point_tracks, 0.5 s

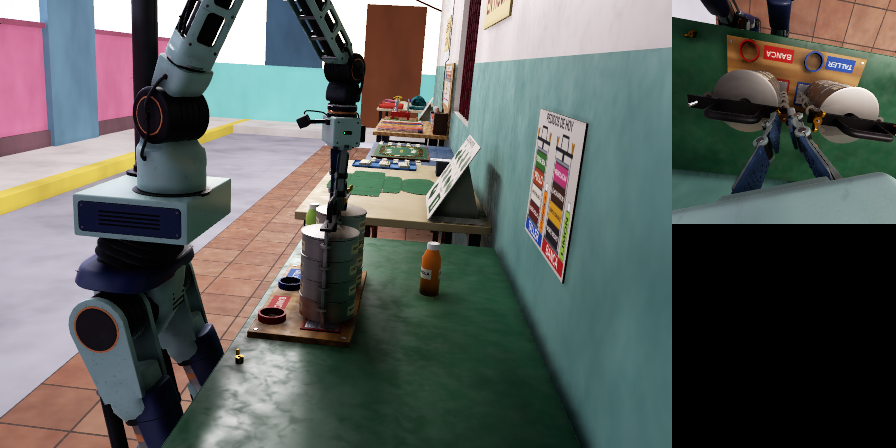R 2 -54 1376, -6 97 25, -29 -26 92, 14. Base. Camera 548, 5 -97 -25
0: (339.1, 144.0, 1.346)
1: (338.0, 200.1, 1.361)
2: (333.6, 196.6, 1.392)
base: (0.000, 0.000, 0.000)

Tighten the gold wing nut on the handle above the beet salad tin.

0: (339.3, 144.0, 1.347)
1: (332.2, 198.7, 1.370)
2: (339.4, 197.9, 1.383)
